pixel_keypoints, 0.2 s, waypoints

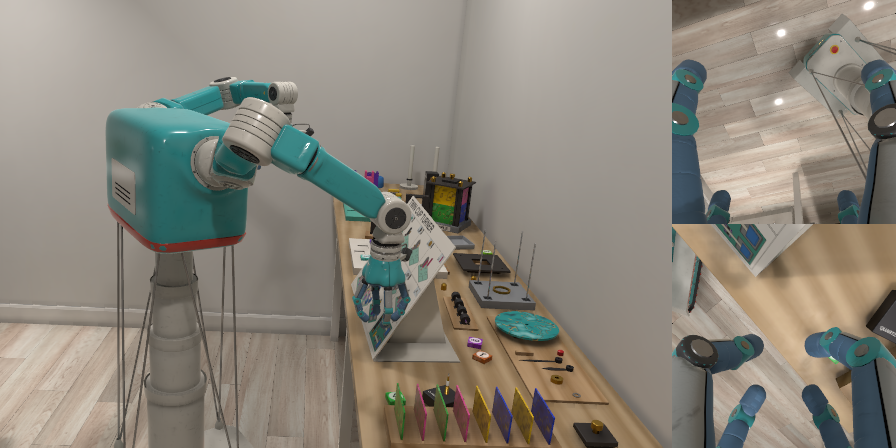R 88 182 1246, -5 95 30, 18 31 -93, 43, tips 0 -28 123, 29 0 123, 0 29 123, -29 0 123. L -168 -180 1908, -6 95 29, 51 28 -81, 126, tips 0 73 123, 73 0 123, 0 -73 123, -73 0 123. Base. Camera 665, 6 -96 -29

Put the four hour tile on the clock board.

R568601440557677440566700442i500500500m500499500r501500500 L445352500455418500434403500 B500500500
